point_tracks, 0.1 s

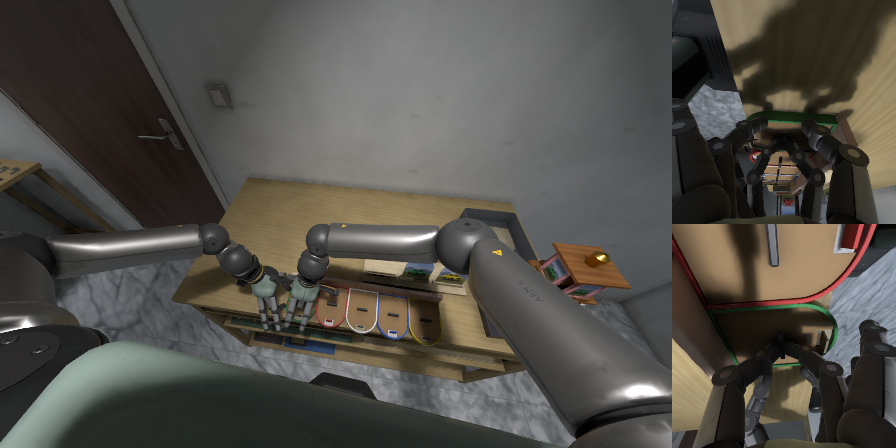R -111 242 725, -24 63 74, -14 73 -67, 0, tips 0 -12 143, 23 88 141, 0 5 146, -23 87 141. L -167 235 728, 37 63 69, 16 -77 62, 39, tips 0 30 146, 23 -102 130, 0 -27 147, -23 -103 129. Base. Head 11 50. Camera 744, 0 -64 -77
0: (306.0, 281.8, 0.636)
1: (301.3, 294.9, 0.731)
2: (299.8, 300.8, 0.718)
3: (0.000, -0.012, 0.143)
4: (0.023, 0.088, 0.141)
5: (0.000, 0.005, 0.146)
6: (-0.023, 0.087, 0.141)
10: (261.7, 278.6, 0.645)
11: (286.3, 286.9, 0.746)
12: (280.9, 304.5, 0.709)
13: (0.000, 0.030, 0.146)
14: (0.023, -0.102, 0.130)
15: (0.000, -0.027, 0.147)
16: (-0.023, -0.103, 0.129)
base: (0.000, 0.000, 0.000)
head: (0.196, 0.872)

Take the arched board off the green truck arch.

0: (305.9, 281.5, 0.635)
1: (301.2, 294.6, 0.730)
2: (299.7, 300.6, 0.717)
3: (0.000, -0.001, 0.139)
4: (0.023, 0.082, 0.143)
5: (0.000, -0.016, 0.134)
6: (-0.023, 0.084, 0.143)
10: (262.1, 279.2, 0.648)
11: (286.2, 288.3, 0.746)
12: (281.4, 304.1, 0.714)
13: (0.000, 0.026, 0.145)
14: (0.023, -0.103, 0.129)
15: (0.000, -0.025, 0.148)
